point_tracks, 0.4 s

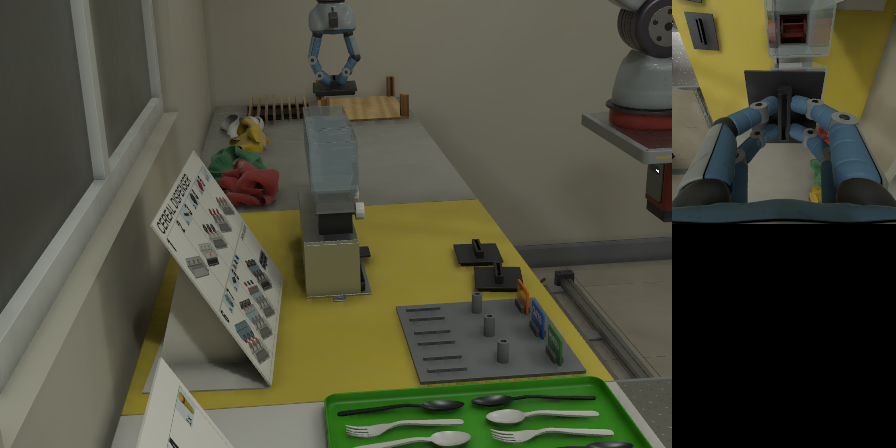R -3 -296 1756, 4 94 33, -100 6 -5, 9, tips 19 -12 146, 18 14 146, -18 12 146, -18 -13 146. Base. Camera 649, -4 -94 -33
0: (330.8, 15.9, 1.717)
1: (340.6, 76.3, 1.757)
2: (326.0, 77.0, 1.756)
3: (0.019, -0.012, 0.146)
4: (0.018, 0.014, 0.146)
5: (-0.018, 0.012, 0.146)
6: (-0.018, -0.013, 0.146)
base: (0.000, 0.000, 0.000)

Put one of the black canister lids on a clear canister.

0: (327.8, 29.4, 1.725)
1: (334.8, 89.4, 1.765)
2: (325.0, 89.8, 1.764)
3: (0.018, 0.002, 0.140)
4: (0.018, -0.004, 0.138)
5: (-0.018, -0.007, 0.137)
6: (-0.018, 0.005, 0.138)
